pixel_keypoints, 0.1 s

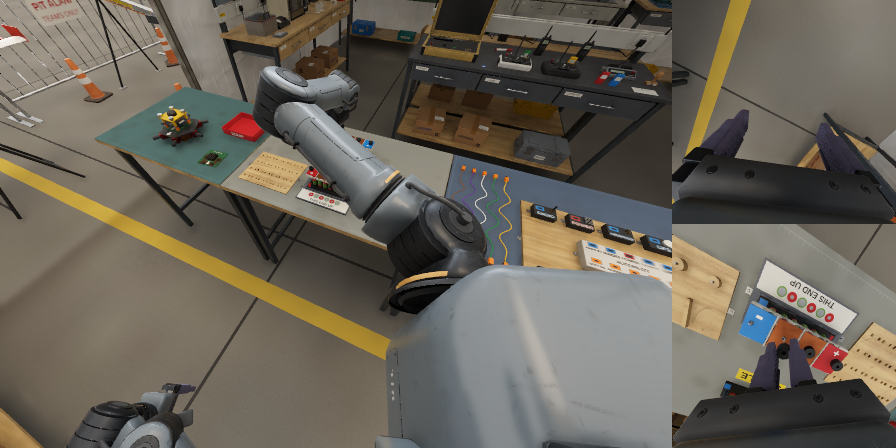R -3 -214 854, 0 57 82, -97 20 -14, 18. L -375 455 530, 0 57 82, -8 82 -57, 94. Base. Head -85 55. Camera 715, 0 -57 -82

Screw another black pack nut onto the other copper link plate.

R498377508501417505495418508 L306797500 B500500500 E500500
